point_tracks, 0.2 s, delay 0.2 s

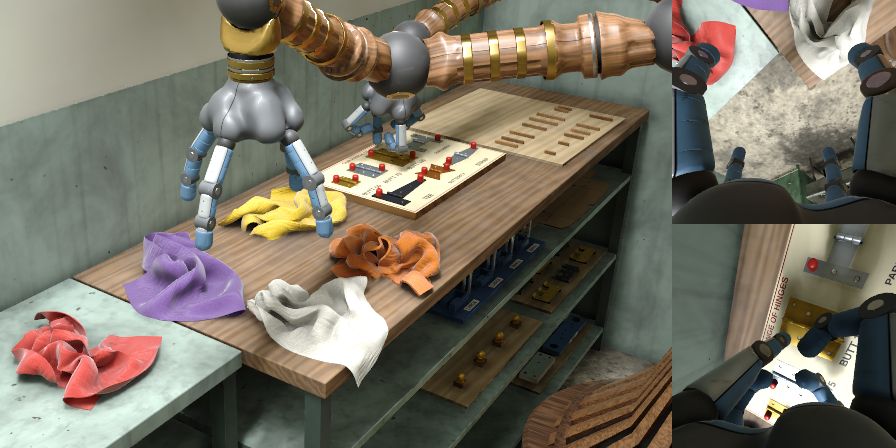R 97 -197 2015, -20 64 74, 38 75 -54, 14, tips 0 0 179, 34 0 132, 0 34 132, -34 0 132. L -111 -23 1183, -2 90 43, 49 -36 79, 195, tips 0 110 179, 110 0 179, 0 -110 179, -110 0 179. Base. Camera 746, 2 -90 -43
0: (390.1, 98.5, 1.926)
1: (374.1, 132.3, 2.024)
2: (380.2, 142.7, 2.006)
3: (0.000, 0.000, 0.179)
4: (0.034, 0.000, 0.132)
5: (0.000, 0.034, 0.132)
6: (-0.034, 0.000, 0.132)
10: (251.0, 121.3, 1.132)
11: (294.7, 180.3, 1.269)
12: (204.3, 235.9, 1.098)
13: (0.000, 0.110, 0.179)
14: (0.110, 0.000, 0.179)
15: (0.000, -0.110, 0.179)
16: (-0.110, 0.000, 0.179)
base: (0.000, 0.000, 0.000)

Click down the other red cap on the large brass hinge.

0: (384.7, 107.4, 1.937)
1: (368.6, 140.5, 2.035)
2: (374.6, 151.0, 2.016)
3: (0.000, 0.000, 0.178)
4: (0.035, 0.000, 0.132)
5: (0.000, 0.034, 0.133)
10: (251.6, 121.1, 1.132)
11: (295.2, 180.0, 1.269)
12: (204.9, 235.7, 1.098)
